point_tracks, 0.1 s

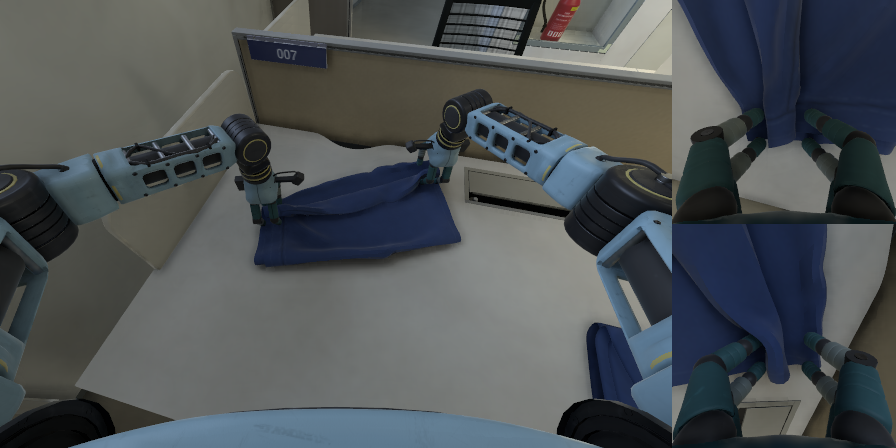R 248 -143 738, -2 33 94, -6 -94 33, 41, tips 18 -28 131, 19 28 131, -19 28 131, -19 -28 131. L -158 -31 667, -1 52 86, 7 85 -52, 41, tips 19 29 131, 19 -28 131, -19 -28 131, -19 29 131. Base. Head 0 55. Camera 1309, 0 -57 -82
0: (445.4, 142.4, 0.625)
1: (429.7, 179.7, 0.728)
2: (425.7, 159.8, 0.748)
3: (0.018, -0.028, 0.131)
4: (0.019, 0.028, 0.131)
5: (-0.019, 0.028, 0.131)
6: (-0.019, -0.028, 0.131)
10: (258.2, 177.2, 0.564)
11: (269.1, 220.7, 0.651)
12: (270.3, 199.8, 0.683)
13: (0.019, 0.029, 0.131)
14: (0.019, -0.028, 0.131)
15: (-0.019, -0.028, 0.131)
16: (-0.019, 0.029, 0.131)
base: (0.000, 0.000, 0.000)
head: (0.000, 0.962)

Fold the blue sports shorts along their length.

0: (444.2, 140.6, 0.630)
1: (428.3, 176.0, 0.737)
2: (424.8, 155.5, 0.754)
3: (0.019, -0.029, 0.132)
4: (0.019, 0.029, 0.131)
5: (-0.019, 0.029, 0.131)
6: (-0.019, -0.029, 0.131)
10: (258.5, 174.0, 0.570)
11: (269.5, 216.0, 0.660)
12: (270.7, 194.9, 0.689)
15: (-0.019, -0.029, 0.131)
head: (0.000, 0.960)
